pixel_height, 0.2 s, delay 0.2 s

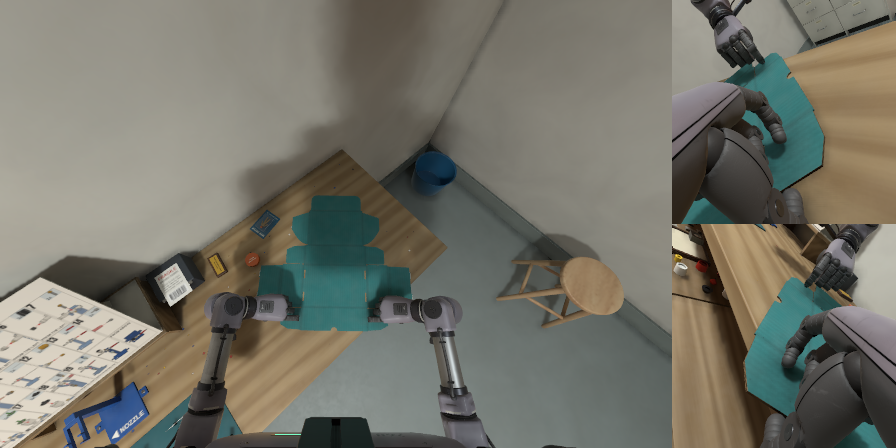R 151 852 1, -21 98 1, -98 -21 1, 28, tips 16 17 108, 24 76 109, 5 44 74, -11 40 66, -27 37 60. L -168 848 6, 20 98 0, -98 20 1, 27, tips 16 -18 107, 24 -76 109, 5 -44 74, -11 -40 66, -27 -37 60. Base. Head 0 69. Camera 851, 0 93 36, 100 0 0

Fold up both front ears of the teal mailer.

R380315000500500500499t500500500i500500500m500500500r500500501l500500501 L286313000500500499503t498503503i500500500m500500500r500500500l500500500 B500500500 E500500
